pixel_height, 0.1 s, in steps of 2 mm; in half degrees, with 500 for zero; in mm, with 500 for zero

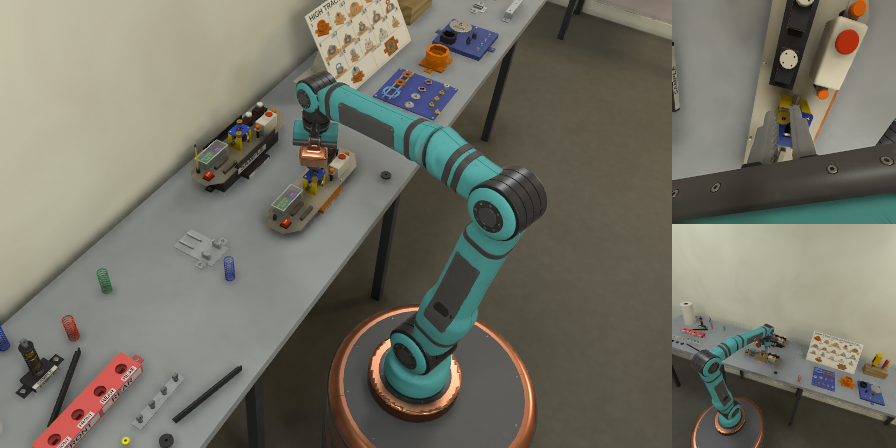R 13 1179 1323, 0 100 0, 100 0 -4, 14. Camera 2125, 4 73 68, 100 -6 0

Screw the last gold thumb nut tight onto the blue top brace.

R313163472500572500495
